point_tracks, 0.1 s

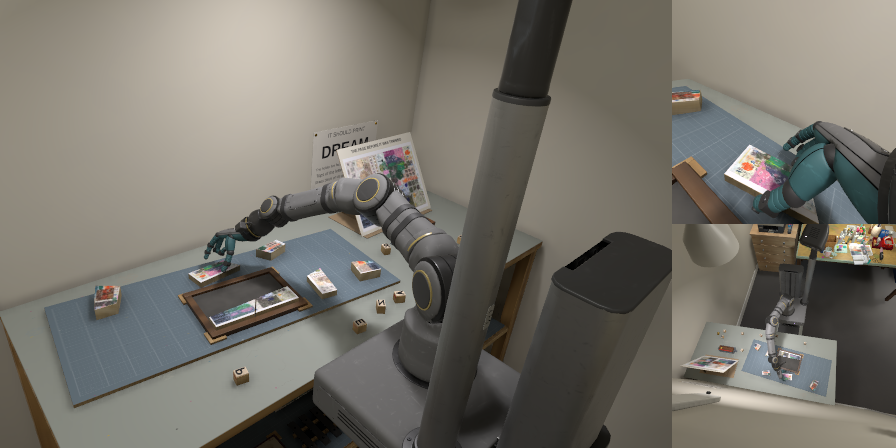R -310 97 1253, -43 90 5, -72 -37 59, 45, tips 13 0 105, 13 79 105, 6 36 62. Base. Camera 738, 7 -88 -46
0: (234.1, 218.6, 1.247)
1: (221.9, 266.0, 1.233)
2: (207.5, 255.5, 1.272)
3: (0.013, 0.000, 0.105)
4: (0.013, 0.079, 0.105)
5: (0.006, 0.036, 0.062)
base: (0.000, 0.000, 0.000)

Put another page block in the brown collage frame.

0: (232.3, 225.8, 1.252)
1: (219.0, 272.2, 1.242)
2: (207.0, 263.1, 1.274)
3: (0.013, 0.007, 0.105)
4: (0.013, 0.073, 0.105)
